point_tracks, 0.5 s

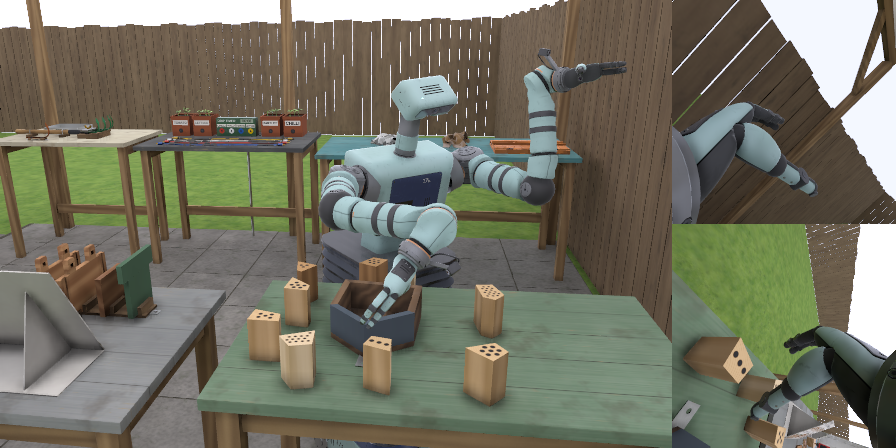R 82 169 1132, -46 75 48, -43 28 -86, 81, tips 13 -10 103, 18 89 104, 3 90 105. L 634 -371 1399, -8 19 -98, -99 10 10, 81, tips 13 10 103, 18 -89 104, 3 -89 105. Base. Camera 1491, -2 -95 -30
0: (409.8, 266.3, 1.075)
1: (386.8, 300.3, 1.175)
2: (367.4, 321.5, 1.089)
3: (0.013, -0.010, 0.103)
4: (0.018, 0.089, 0.104)
5: (0.003, 0.090, 0.105)
10: (583.2, 71.2, 1.516)
11: (578.5, 70.5, 1.403)
12: (622.0, 65.1, 1.394)
13: (0.013, 0.010, 0.103)
14: (0.018, -0.089, 0.104)
15: (0.003, -0.089, 0.105)
base: (0.000, 0.000, 0.000)

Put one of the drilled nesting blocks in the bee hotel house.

0: (409.4, 281.3, 1.084)
1: (385.4, 315.1, 1.178)
2: (368.7, 334.3, 1.104)
3: (0.013, 0.000, 0.104)
4: (0.018, 0.080, 0.106)
5: (0.003, 0.079, 0.105)
10: (583.2, 71.2, 1.516)
11: (578.5, 70.5, 1.403)
12: (622.0, 65.2, 1.393)
